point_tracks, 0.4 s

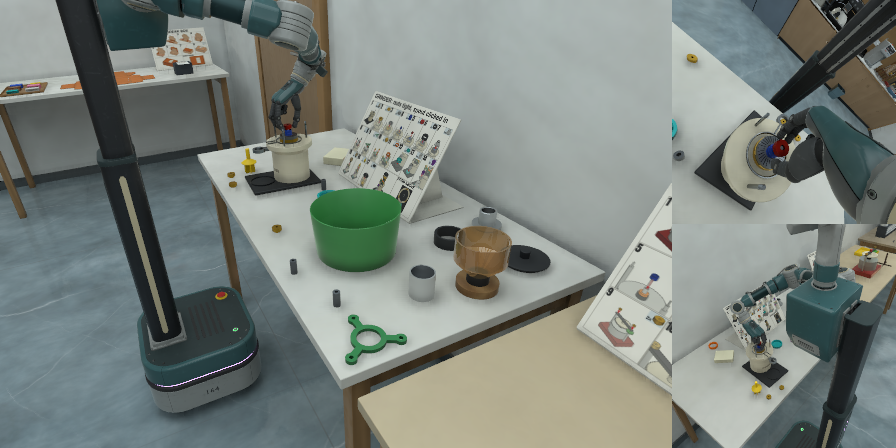R -155 -318 1434, 2 88 48, -87 26 -43, 31, tips 14 24 125, 23 69 125, 6 70 125, -10 40 66, -21 39 59. Base. Camera 1333, -4 -88 -48
0: (283.9, 85.7, 1.376)
1: (294.0, 122.7, 1.445)
2: (279.4, 125.3, 1.423)
3: (0.014, 0.024, 0.125)
4: (0.023, 0.069, 0.125)
5: (0.006, 0.070, 0.125)
6: (-0.010, 0.040, 0.066)
7: (-0.021, 0.039, 0.059)
base: (0.000, 0.000, 0.000)

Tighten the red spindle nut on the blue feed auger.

0: (284.2, 85.6, 1.378)
1: (290.2, 122.5, 1.449)
2: (284.3, 125.6, 1.419)
3: (0.015, 0.028, 0.125)
4: (0.023, 0.067, 0.126)
5: (0.006, 0.066, 0.126)
